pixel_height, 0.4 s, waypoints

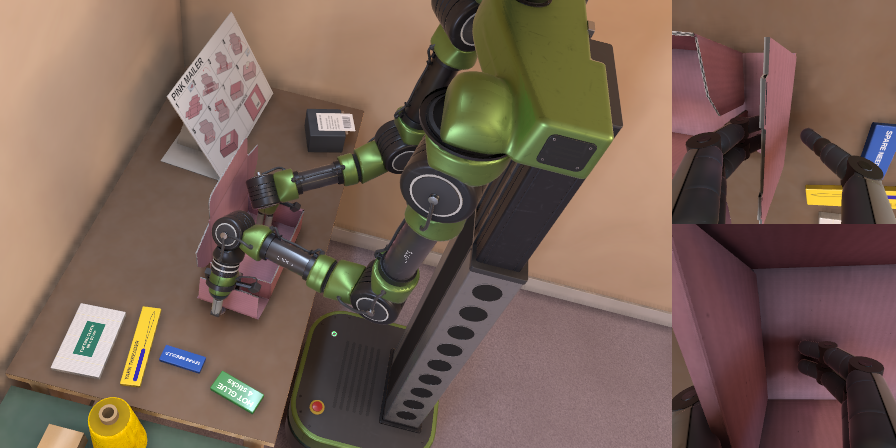R 4 1355 1025, 0 100 3, -23 3 -97, 47, tips 0 -42 145, 12 24 144, -12 22 144. L -79 1297 742, 4 99 13, -29 13 -95, 36, tips 0 27 145, 12 -26 146, -12 -25 146. Base. Camera 1372, 11 79 61, 99 -14 0

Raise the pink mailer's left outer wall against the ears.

R267224008501500499508t500502500i500509503m500509503 L225298074500500500487t500494500i500506500m500508500 B500500500
